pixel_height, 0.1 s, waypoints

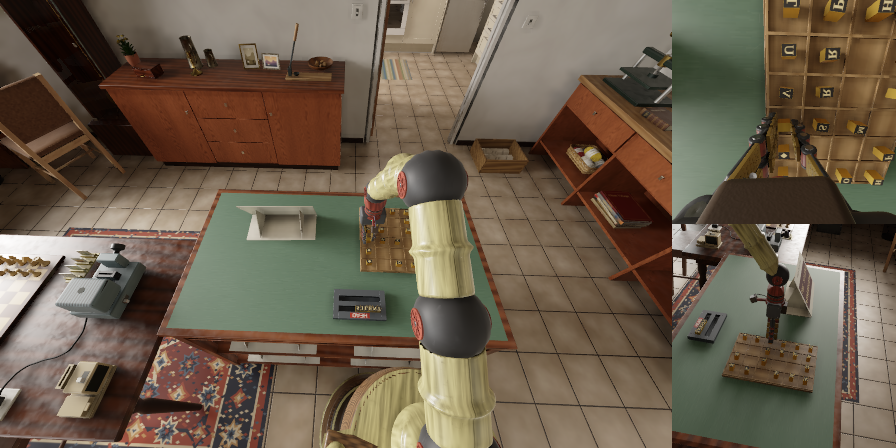R 138 896 588, 0 100 -1, 100 0 3, 19. Base. Camera 940, 0 81 59, 100 0 0

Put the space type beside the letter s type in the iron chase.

R368234070500500500495 B500501500
